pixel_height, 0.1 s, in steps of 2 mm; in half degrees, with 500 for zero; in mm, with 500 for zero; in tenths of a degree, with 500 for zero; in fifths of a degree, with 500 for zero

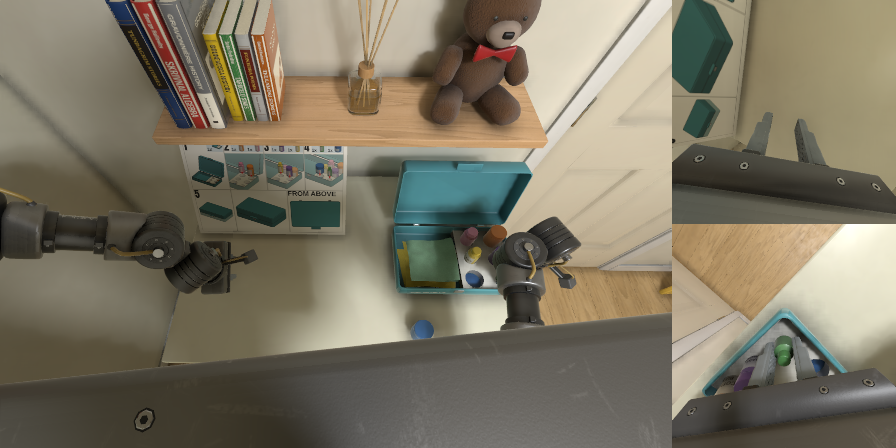R 432 776 287, 0 100 0, -53 0 -85, 24. L -259 733 295, 0 93 37, 3 37 -93, 32. Base. Head -6 60. Camera 1619, 0 87 50, 100 0 0

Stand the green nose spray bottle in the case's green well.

R503276421500500501515 L230266443 B500500500
